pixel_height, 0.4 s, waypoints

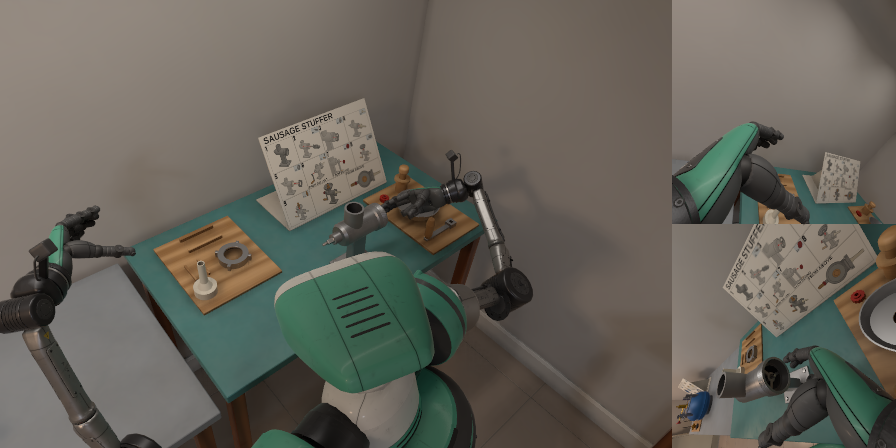R 211 896 1060, -76 14 -63, -50 49 71, 96, tips 15 -12 123, 24 106 124, 6 106 125, -10 40 66, -21 39 59. L -384 639 670, 59 34 73, 72 18 -67, 96, tips 15 12 123, 21 -106 124, 4 -106 125, -13 -107 122, -28 -104 102. Base. Camera 1070, 3 67 74, 100 -4 0

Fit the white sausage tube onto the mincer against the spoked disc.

R384187231508513486470t500520502i500480502m500482500r500500500l501500499 L109231430 B500500500
